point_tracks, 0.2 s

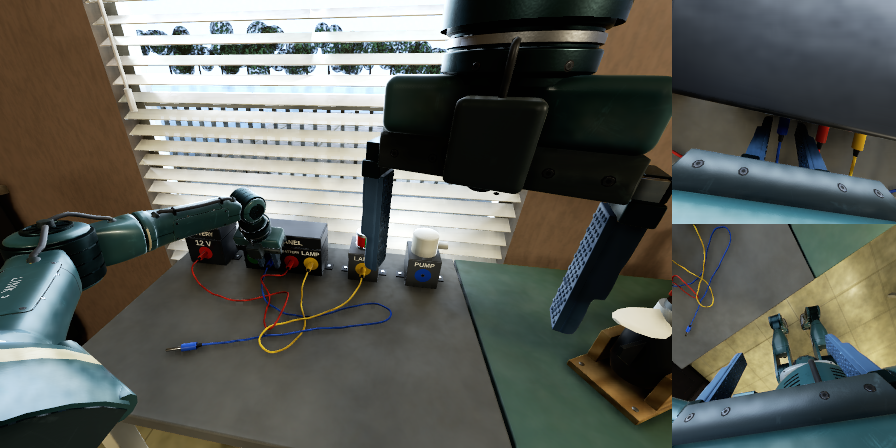R 84 35 194, 0 88 47, 87 23 -44, 110. L -176 101 753, 6 67 74, 99 8 -15, 32. Base. Camera 492, 0 -88 -47
0: (508.6, 75.9, 0.137)
1: (369.9, 248.2, 0.222)
2: (576.0, 309.2, 0.166)
10: (256.8, 231.6, 0.664)
11: (278.0, 262.2, 0.749)
12: (259.1, 260.2, 0.756)
base: (0.000, 0.000, 0.000)

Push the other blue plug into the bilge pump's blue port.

0: (508.8, 75.9, 0.137)
1: (369.9, 248.2, 0.222)
2: (576.2, 309.2, 0.166)
10: (256.6, 231.4, 0.664)
11: (277.8, 262.0, 0.748)
12: (258.9, 260.0, 0.756)
